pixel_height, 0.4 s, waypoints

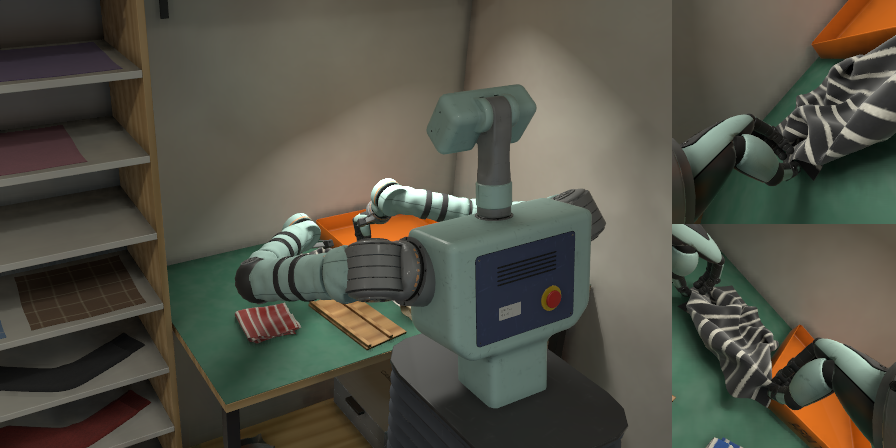R 88 921 1753, -1 100 1, -48 -2 88, 0, tips 12 26 104, 17 37 104, 4 39 104. L -106 975 1708, -5 99 10, 47 11 -87, 12, tips 13 -27 104, 18 -51 104, 3 -53 105. Base. Camera 1013, 1 44 90, 100 -2 0

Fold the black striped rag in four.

R361244092501500500500t502517494i500491496m500497498 L285270035500500500504t500503500i500498500m500498501 B500500500
